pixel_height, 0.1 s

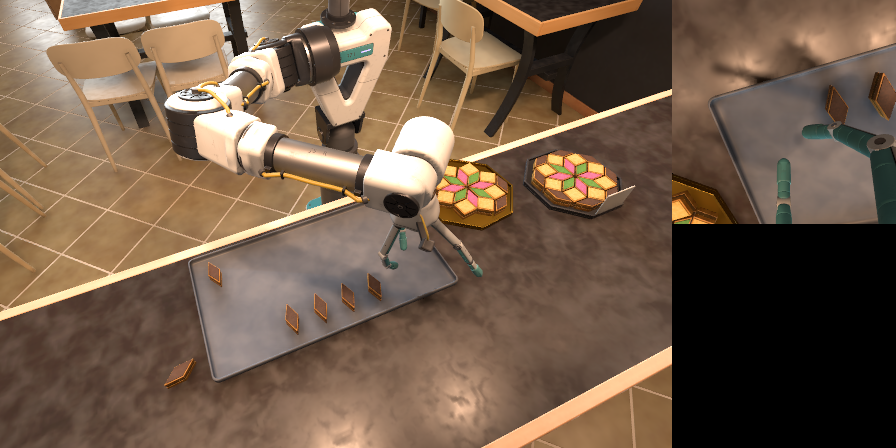R 119 647 455, 4 100 9, -92 0 39, 113, tips 0 -138 177, 25 15 200, -19 11 200. Base. Camera 721, -3 77 64, 100 4 0

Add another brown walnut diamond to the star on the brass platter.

R382276058496536503499t500501500i500500500m500500500 B500500500
